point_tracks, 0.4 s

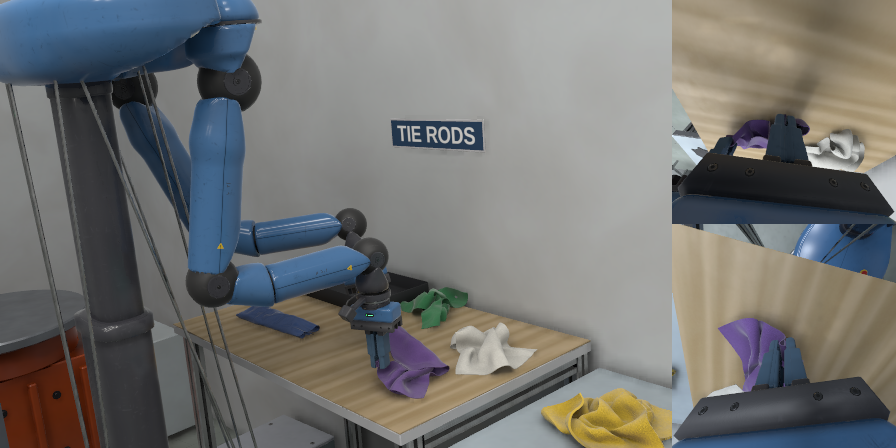R 91 281 1606, 11 97 22, -87 -1 49, 9. L 95 215 1755, 28 96 -4, 79 -21 58, 3. Base. Camera 1544, -9 -97 -22
0: (373.6, 304.3, 1.580)
1: (385.5, 360.3, 1.599)
2: (372.8, 358.9, 1.613)
10: (362.2, 267.4, 1.760)
11: (381.1, 317.3, 1.762)
12: (373.5, 320.1, 1.749)
base: (0.000, 0.000, 0.000)

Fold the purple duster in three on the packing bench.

0: (369.1, 283.4, 1.585)
1: (384.5, 337.3, 1.611)
2: (372.6, 338.1, 1.617)
10: (352.2, 253.9, 1.759)
11: (372.5, 302.1, 1.775)
12: (364.0, 306.1, 1.760)
